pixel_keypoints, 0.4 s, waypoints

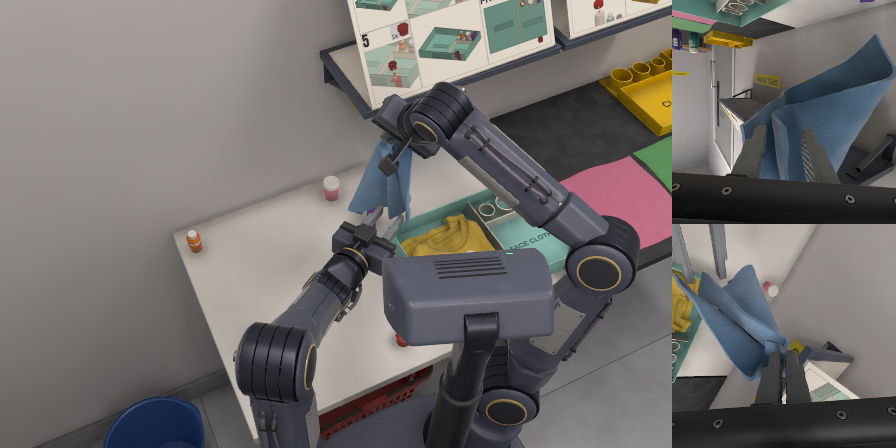R 95 -155 1191, -25 1 97, -81 -54 -20, 4. L 101 -13 1316, 53 -61 59, -85 -40 34, 34. Base. Camera 1274, -2 -62 -79

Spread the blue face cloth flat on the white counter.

R578351500557371500548362501 L526539508544473507568490507 B500500500
